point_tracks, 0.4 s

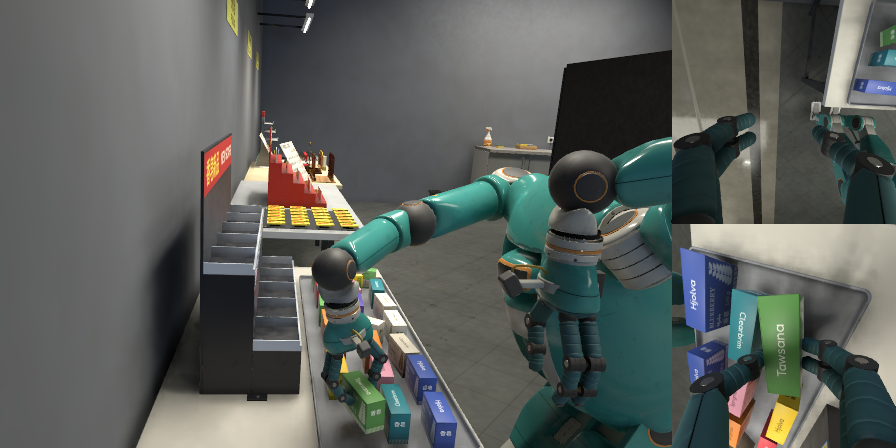R 42 293 956, 20 93 31, -89 30 -33, 33, tips 0 -24 145, 12 26 146, -12 26 146. L 261 183 645, -6 97 21, -11 -22 97, 62, tips 0 40 145, 12 -39 146, -12 -39 146. Base. Camera 1293, 6 -97 -21
0: (345.9, 328.4, 0.919)
1: (371.5, 380.8, 0.965)
2: (345.5, 392.7, 0.947)
3: (0.000, -0.024, 0.145)
4: (0.012, 0.026, 0.146)
5: (-0.012, 0.026, 0.146)
10: (566.5, 279.8, 0.619)
11: (535.2, 358.7, 0.684)
12: (569.4, 392.5, 0.605)
13: (0.000, 0.040, 0.145)
14: (0.012, -0.039, 0.146)
15: (-0.012, -0.039, 0.146)
base: (0.000, 0.000, 0.000)

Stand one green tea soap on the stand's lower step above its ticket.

0: (335.4, 283.1, 0.941)
1: (350.6, 333.8, 1.001)
2: (337.0, 344.5, 0.977)
3: (0.000, -0.014, 0.142)
4: (0.012, 0.018, 0.145)
5: (-0.012, 0.018, 0.144)
10: (566.5, 279.7, 0.619)
11: (535.3, 358.6, 0.684)
12: (569.3, 392.3, 0.605)
13: (0.000, 0.040, 0.146)
14: (0.012, -0.038, 0.146)
15: (-0.012, -0.038, 0.146)
